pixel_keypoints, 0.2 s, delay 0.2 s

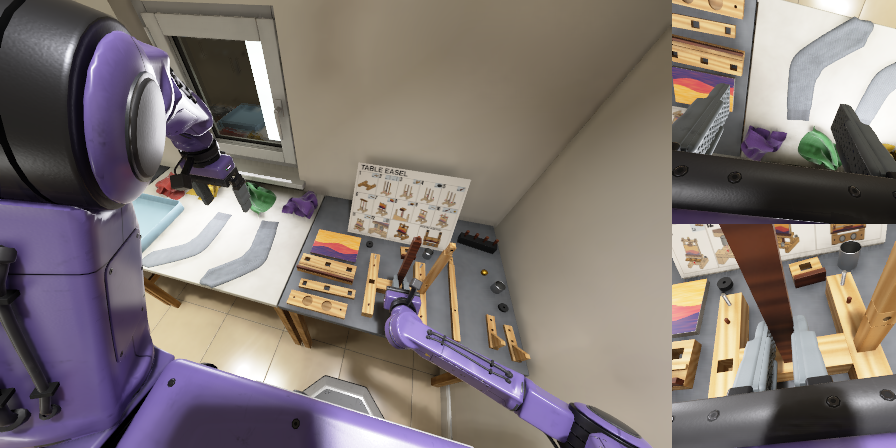R 209 187 733, 20 -34 92, 97 17 -15, 19. L -267 -55 548, 0 64 77, -97 -18 15, 94. Base. Camera 788, 0 -64 -76

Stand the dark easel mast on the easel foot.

R565621500553581503572587498 L369402500 B500500500
